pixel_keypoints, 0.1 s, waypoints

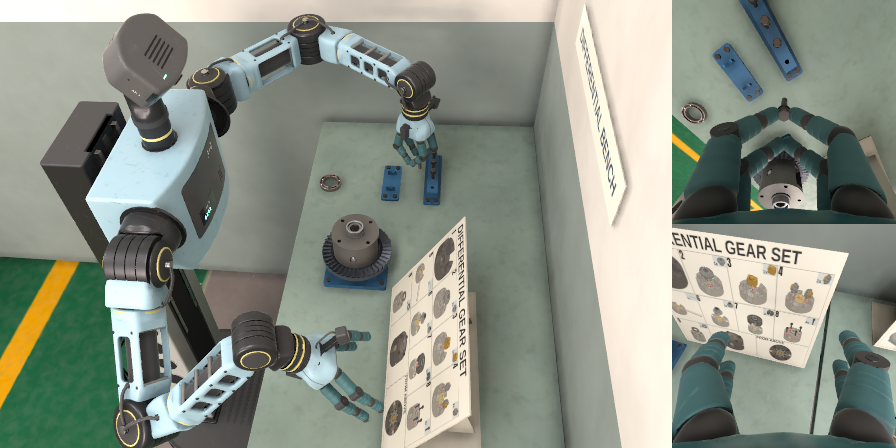R 46 253 1058, 76 36 54, 12 74 -66, 112, tips 18 -66 131, 19 65 131, -19 65 132, -19 -66 131. L 190 -161 1509, 10 66 75, 76 44 -48, 7, tips 19 11 130, 19 -12 131, -19 -5 128, -19 6 128. Base. Camera 1223, -8 -66 -75

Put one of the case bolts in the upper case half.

R470698500520675498532776501t500500500i500500500m500499500r500501500 L550359441555419449547420441t500485493i500523488m500516491r500484491 B500500500
